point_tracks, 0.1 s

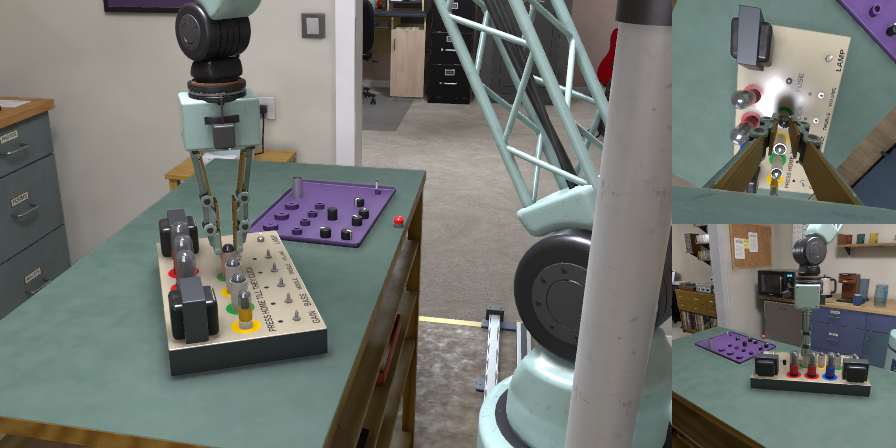R -181 22 1246, 1 93 37, 97 -10 24, 22. Base. Camera 595, -1 -93 -37
0: (221.7, 167.7, 1.202)
1: (213.9, 237.8, 1.241)
2: (238.8, 235.1, 1.251)
base: (0.000, 0.000, 0.000)

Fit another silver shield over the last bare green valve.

0: (221.9, 166.7, 1.200)
1: (211.6, 237.1, 1.238)
2: (241.3, 234.0, 1.250)
